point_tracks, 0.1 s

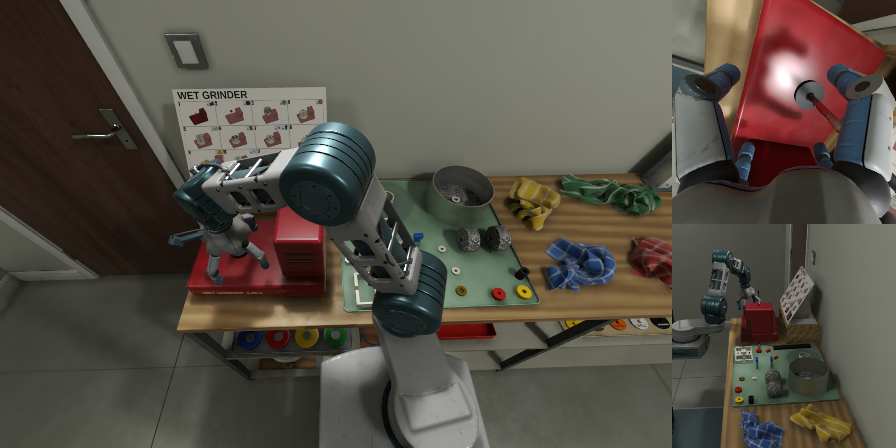R -259 73 737, -7 48 87, 39 -79 47, 145, tips 0 -82 157, 82 0 157, 0 82 157, -82 0 157. Base. Camera 774, 0 -62 -79
0: (223.2, 230.0, 0.632)
1: (217.4, 279.0, 0.698)
2: (252.8, 226.0, 0.776)
3: (0.000, -0.082, 0.157)
4: (0.082, 0.000, 0.157)
5: (0.000, 0.082, 0.157)
6: (-0.082, 0.000, 0.157)
base: (0.000, 0.000, 0.000)

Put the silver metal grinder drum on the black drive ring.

0: (219.7, 216.5, 0.599)
1: (213.8, 269.3, 0.666)
2: (251.7, 214.9, 0.743)
3: (0.000, -0.083, 0.157)
5: (0.000, 0.083, 0.157)
6: (-0.083, 0.000, 0.157)
